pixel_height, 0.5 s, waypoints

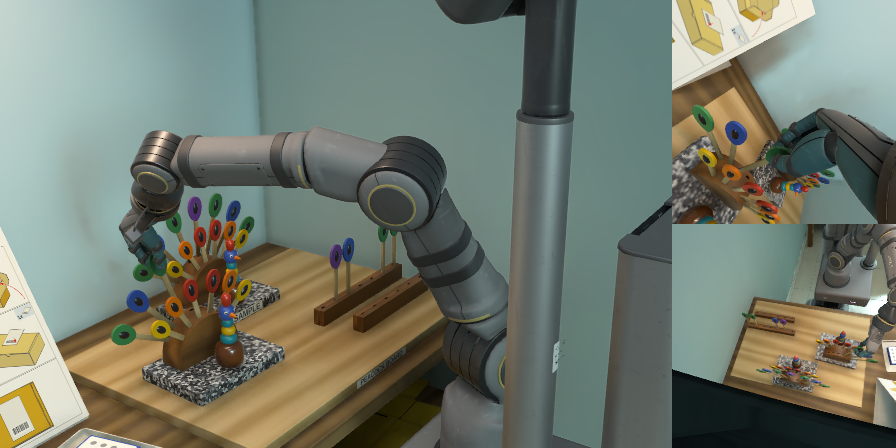R -270 510 1227, 24 93 27, -76 1 65, 3, tips 13 33 104, 18 48 105, 3 49 104. Base. Camera 717, -1 35 94, 100 2 0

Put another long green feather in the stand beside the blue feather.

R158268194500500500497t500509497i500496499m500496499 B500500500
